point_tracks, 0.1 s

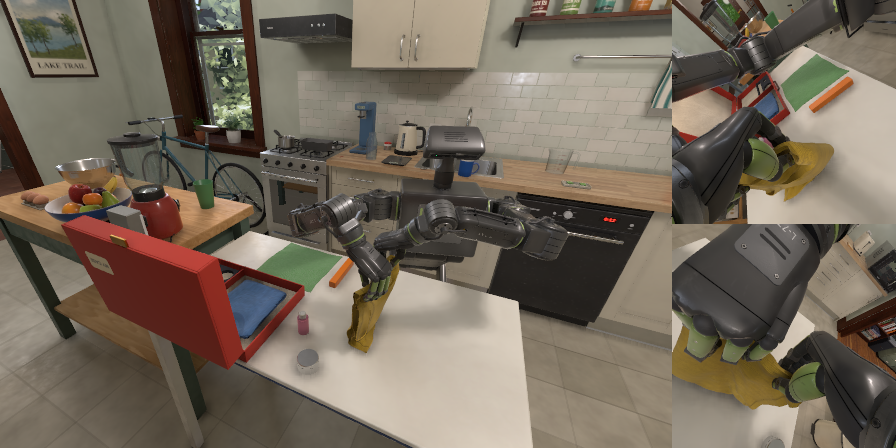R 88 166 744, -8 88 47, 87 29 -39, 2, tips 16 35 125, 21 53 126, 3 51 126, -13 47 122, -28 49 109. L 137 116 832, -9 87 49, 87 31 -38, 2, tips 15 -34 124, 21 -51 126, 6 -52 126, -13 -45 120, -28 -49 109. Base. Camera 1469, 1 -89 -45
0: (377.6, 249.7, 0.687)
1: (366.3, 288.4, 0.748)
2: (374.6, 291.8, 0.740)
3: (0.016, 0.035, 0.125)
4: (0.021, 0.053, 0.126)
5: (0.003, 0.051, 0.126)
6: (-0.013, 0.047, 0.122)
7: (-0.028, 0.049, 0.109)
10: (392.6, 227.5, 0.774)
11: (388.3, 266.2, 0.828)
12: (380.7, 263.3, 0.836)
13: (0.015, -0.034, 0.124)
14: (0.021, -0.051, 0.126)
15: (0.006, -0.052, 0.126)
16: (-0.013, -0.045, 0.120)
17: (-0.028, -0.049, 0.109)
base: (0.000, 0.000, 0.000)

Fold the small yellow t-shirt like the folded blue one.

0: (387.9, 255.6, 0.682)
1: (375.2, 293.7, 0.744)
2: (382.7, 297.0, 0.736)
3: (0.022, 0.081, 0.097)
4: (0.019, 0.027, 0.112)
5: (0.005, 0.036, 0.118)
6: (-0.013, 0.048, 0.122)
10: (401.8, 232.6, 0.768)
11: (395.8, 270.8, 0.824)
12: (388.9, 268.0, 0.832)
13: (0.021, -0.077, 0.099)
14: (0.018, -0.024, 0.111)
15: (0.005, -0.038, 0.118)
16: (-0.012, -0.041, 0.118)
17: (-0.028, -0.050, 0.109)
